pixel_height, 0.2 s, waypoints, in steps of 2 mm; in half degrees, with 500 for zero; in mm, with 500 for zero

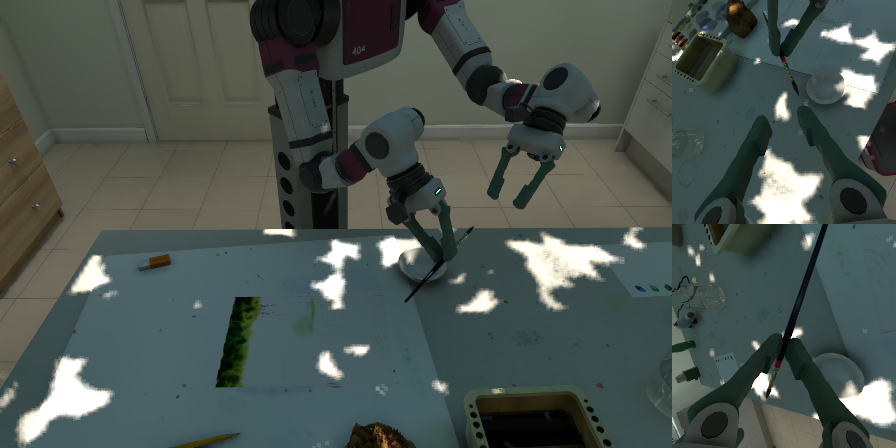R 171 516 578, 46 81 -36, -64 58 50, 6. L 296 471 676, -46 72 -52, -68 9 73, 34. Camera 1390, -1 62 79, 100 1 0

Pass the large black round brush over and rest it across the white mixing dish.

R465243440497502495501 L505198457500489506500
